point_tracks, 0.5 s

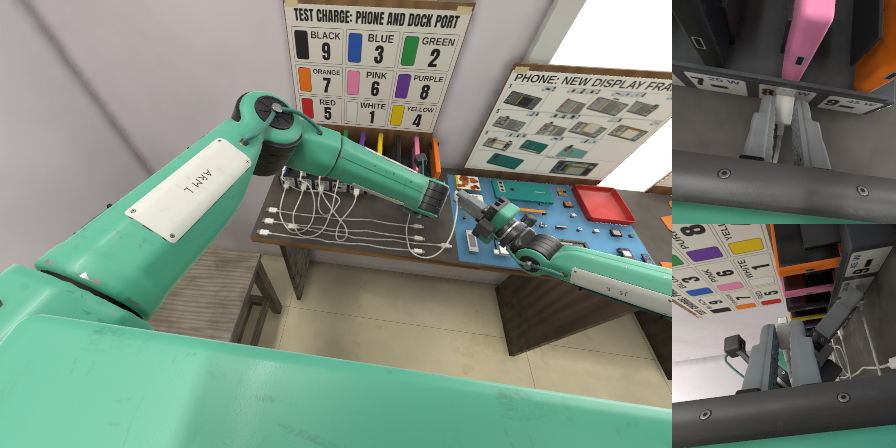R 319 -67 687, -60 -64 48, 1 59 81, 11. L 225 -80 800, 10 -11 99, 99 12 -9, 15. Base. Camera 630, 0 -59 -81
0: (502.0, 227.2, 0.630)
1: (462.2, 192.5, 0.675)
2: (457.8, 200.6, 0.700)
10: (419.2, 196.2, 0.681)
11: (416.8, 196.6, 0.798)
12: (405.0, 195.3, 0.801)
base: (0.000, 0.000, 0.000)

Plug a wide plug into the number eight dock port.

0: (501.7, 227.0, 0.631)
1: (461.2, 193.9, 0.680)
2: (458.4, 199.1, 0.697)
10: (416.5, 189.6, 0.695)
11: (411.8, 189.6, 0.812)
12: (405.1, 188.9, 0.814)
